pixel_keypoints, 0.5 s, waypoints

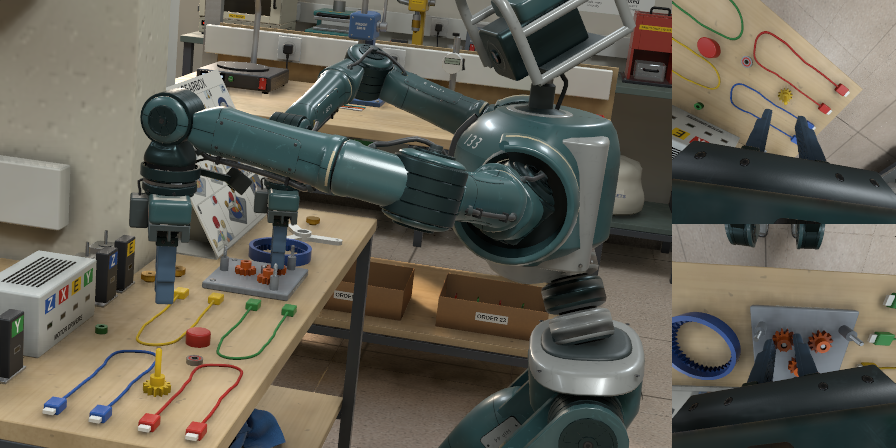R -96 56 1832, -10 96 25, 8 26 -96, 26. L -206 77 1345, -9 96 25, 17 26 -95, 34. Base. Camera 574, 9 -96 -26

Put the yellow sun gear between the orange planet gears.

R450383499442484501444497497 L330508507 B500500500
